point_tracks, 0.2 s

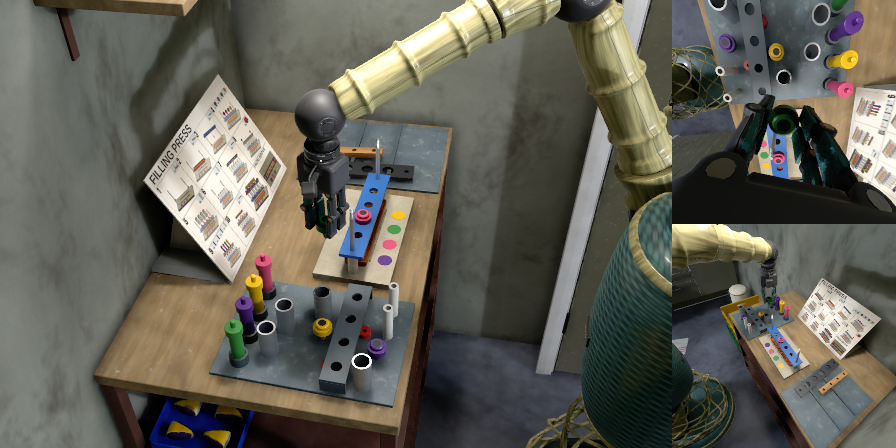R -20 -9 1380, 3 76 65, -82 -36 45, 35. Camera 1140, -3 -75 -66
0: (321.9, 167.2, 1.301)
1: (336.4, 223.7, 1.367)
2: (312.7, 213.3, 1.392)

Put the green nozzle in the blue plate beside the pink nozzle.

0: (331.2, 145.3, 1.327)
1: (344.6, 201.1, 1.394)
2: (322.9, 192.4, 1.417)
